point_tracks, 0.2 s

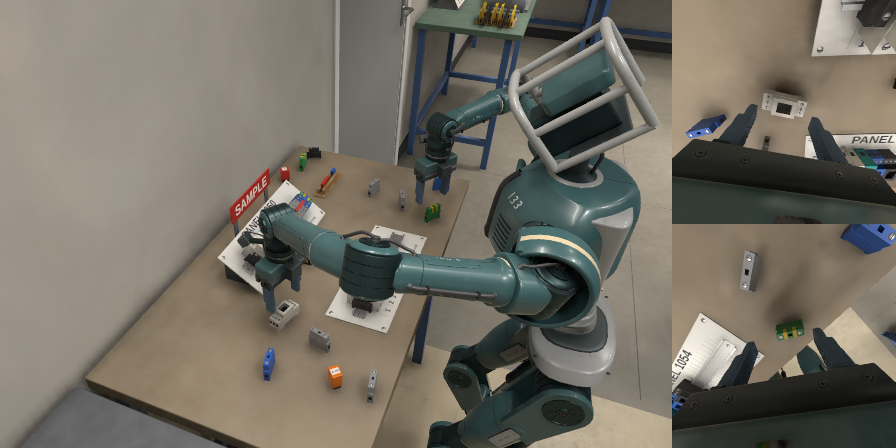R 267 -83 1474, -1 79 61, 85 -32 43, 78. L -117 160 1173, -1 80 60, 60 -48 64, 72. Base. Camera 915, 1 -79 -61
0: (436.0, 156.0, 1.401)
1: (416.9, 198.6, 1.453)
2: (443.9, 188.3, 1.495)
10: (279.3, 253.7, 1.101)
11: (295.8, 283.5, 1.203)
12: (268.3, 307.0, 1.144)
base: (0.000, 0.000, 0.000)

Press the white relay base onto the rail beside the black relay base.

0: (436.7, 156.0, 1.408)
1: (418.3, 198.7, 1.460)
2: (444.5, 187.8, 1.503)
10: (279.1, 253.8, 1.101)
11: (295.7, 283.6, 1.202)
12: (268.1, 307.1, 1.143)
